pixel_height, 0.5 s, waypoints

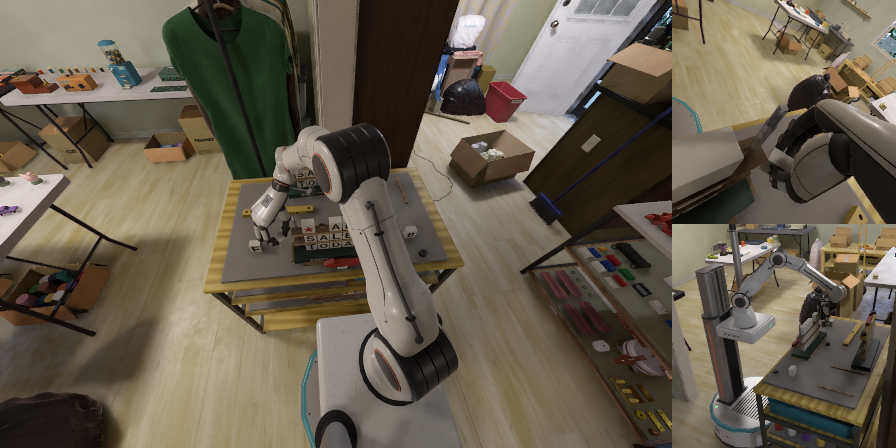R -212 700 465, 6 100 -5, -73 1 -69, 21, tips 22 44 176, 33 87 178, 9 86 177, -14 59 80, -31 59 72. Base. Head -6 53. Camera 798, 0 80 60, 100 0 0

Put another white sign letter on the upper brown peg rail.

R270215216499537500485t502525492i498487496m499487495r500502499l501500500 B500500500
